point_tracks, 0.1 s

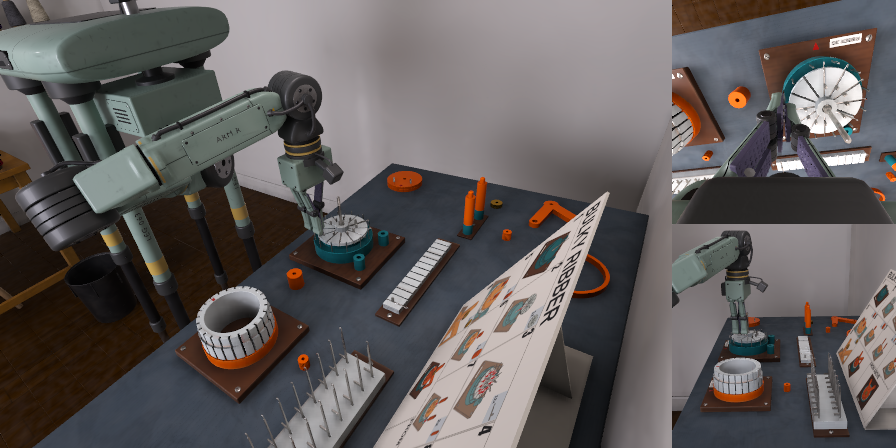R -39 -3 762, 11 83 55, 72 -45 53, 1. Base. Camera 516, -11 -82 -55
0: (305.4, 165.3, 0.696)
1: (310.9, 223.9, 0.756)
2: (318.9, 219.2, 0.767)
base: (0.000, 0.000, 0.000)

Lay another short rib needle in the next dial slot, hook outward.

0: (309.7, 160.6, 0.715)
1: (314.8, 218.5, 0.774)
2: (318.7, 213.1, 0.790)
